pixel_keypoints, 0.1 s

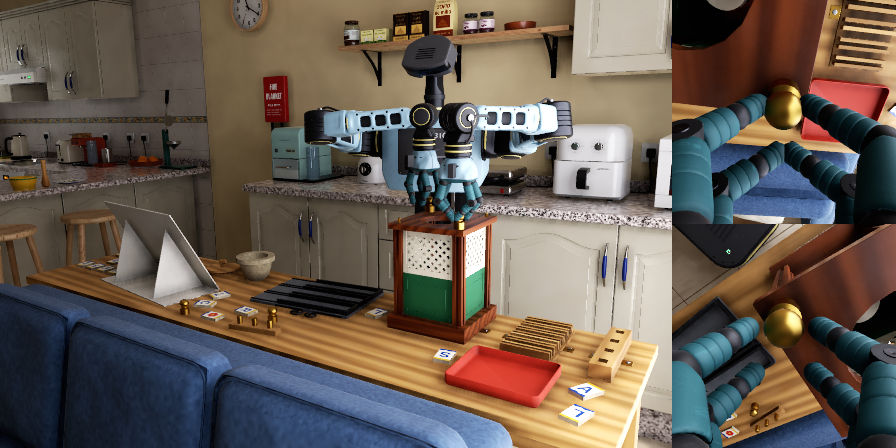R 234 -65 1550, 3 98 21, 41 18 -89, 32, tips 19 -24 131, 19 24 132, -19 23 131, -19 -23 131. L 277 -19 1323, 3 98 20, 87 8 -49, 18, tips 19 17 130, 19 -18 130, -19 -5 126, -19 5 126. Base. Camera 556, -2 -98 -20

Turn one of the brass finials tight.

R586396500582460498590465502t500499500i500499499m500501500r500499500 L618407502622486503613485501t500476488i502539476m500524483r500476483 B500500500
